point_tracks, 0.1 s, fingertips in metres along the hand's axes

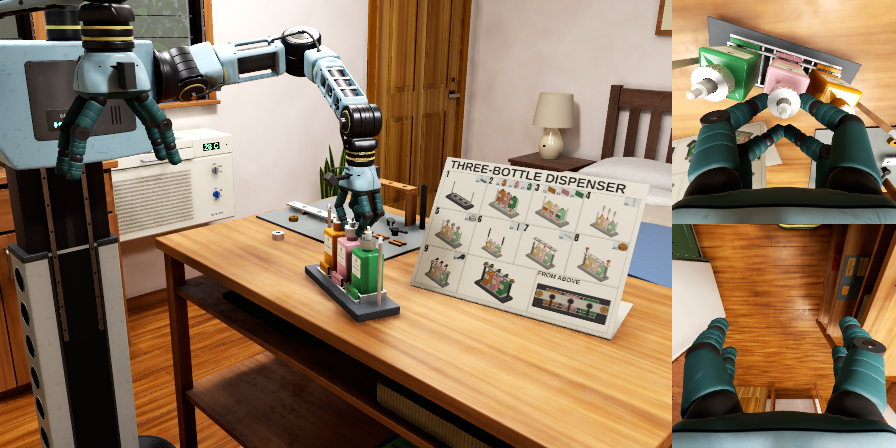R -276 -83 789, -1 95 31, 74 -20 64, 112, tips 19 -66 131, 19 66 131, -19 66 131, -19 -66 131. L 49 5 1298, -1 95 31, -62 -24 74, 25, tips 19 20 130, 19 -21 131, -19 -5 126, -19 5 126. Base. Camera 548, 1 -95 -31
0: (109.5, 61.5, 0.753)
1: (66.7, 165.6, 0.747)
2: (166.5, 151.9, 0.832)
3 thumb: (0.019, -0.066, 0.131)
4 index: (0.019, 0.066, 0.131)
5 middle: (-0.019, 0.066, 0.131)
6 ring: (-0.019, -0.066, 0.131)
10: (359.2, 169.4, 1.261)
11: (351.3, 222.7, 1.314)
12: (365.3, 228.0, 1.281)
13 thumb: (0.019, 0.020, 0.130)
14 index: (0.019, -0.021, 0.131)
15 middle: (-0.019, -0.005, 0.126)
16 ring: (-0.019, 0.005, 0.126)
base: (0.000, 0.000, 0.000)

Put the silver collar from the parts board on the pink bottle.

0: (109.5, 61.5, 0.752)
1: (66.6, 165.7, 0.747)
2: (166.4, 152.0, 0.831)
10: (359.2, 169.4, 1.261)
11: (350.6, 222.5, 1.316)
12: (365.8, 228.2, 1.280)
13 thumb: (0.019, 0.023, 0.130)
14 index: (0.019, -0.024, 0.131)
15 middle: (-0.019, -0.008, 0.126)
16 ring: (-0.019, 0.009, 0.126)
